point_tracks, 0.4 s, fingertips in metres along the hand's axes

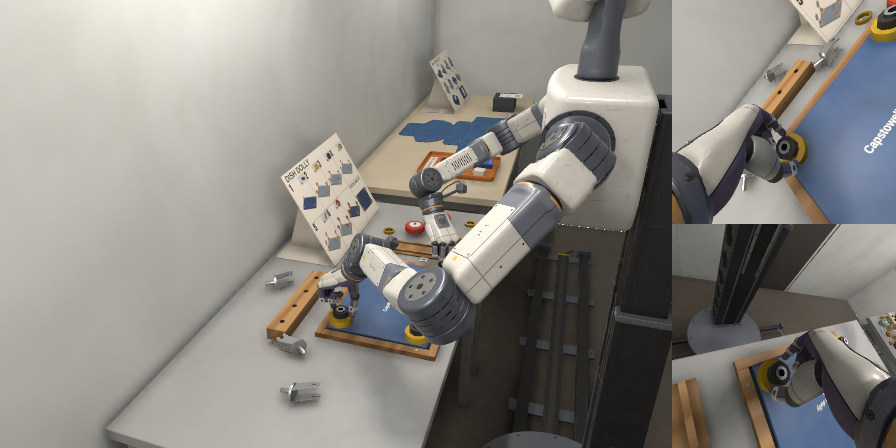R 298 104 1552, 4 90 44, 33 40 -85, 29, tips 15 17 124, 15 77 125, 6 44 74, -10 40 66, -21 39 60. L 15 201 1383, 5 90 44, 73 27 -63, 28, tips 16 -17 124, 15 -76 125, 7 -44 74, -10 -40 66, -21 -39 60. Base. Camera 847, -4 -90 -44
0: (447.8, 221.6, 1.500)
1: (441.2, 257.6, 1.573)
2: (450.2, 265.9, 1.531)
3 thumb: (0.015, 0.017, 0.124)
4 index: (0.015, 0.077, 0.125)
5 middle: (0.006, 0.044, 0.074)
6 ring: (-0.010, 0.040, 0.066)
7 little: (-0.021, 0.039, 0.060)
10: (338.8, 263.4, 1.330)
11: (348.7, 310.3, 1.368)
12: (334.1, 303.2, 1.398)
13 thumb: (0.016, -0.017, 0.124)
14 index: (0.015, -0.076, 0.125)
15 middle: (0.007, -0.044, 0.074)
16 ring: (-0.010, -0.040, 0.066)
17 little: (-0.021, -0.039, 0.060)
base: (0.000, 0.000, 0.000)

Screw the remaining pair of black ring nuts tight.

0: (447.2, 221.4, 1.500)
1: (436.3, 260.4, 1.560)
2: (454.3, 262.8, 1.545)
4 index: (0.015, 0.077, 0.126)
6 ring: (-0.010, 0.041, 0.066)
10: (338.4, 263.4, 1.330)
11: (350.2, 305.4, 1.386)
12: (330.7, 308.0, 1.380)
13 thumb: (0.015, -0.017, 0.124)
14 index: (0.015, -0.077, 0.125)
16 ring: (-0.010, -0.040, 0.065)
